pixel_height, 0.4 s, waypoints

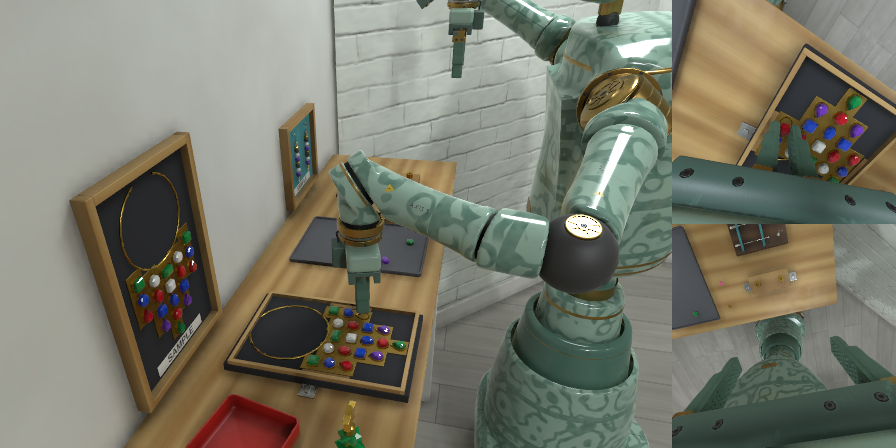R 260 257 1151, 0 100 0, 25 0 97, 110. L 24 512 653, 1 100 -1, 4 -1 -100, 12. Base. Camera 558, -2 49 87, 100 4 0

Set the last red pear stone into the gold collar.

R457065300 L362303043500502500495 B500500500
